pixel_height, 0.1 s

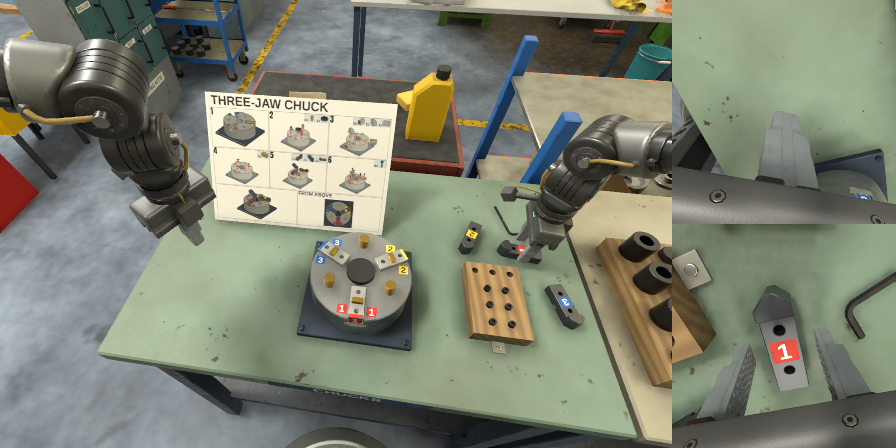R 424 616 421, 0 100 0, 28 0 96, 50. L -252 478 348, 0 100 0, 62 0 79, 0. Base. Camera 650, 0 78 62, 100 0 0

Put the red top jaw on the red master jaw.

R520249022500500500500 L194236172 B500500500
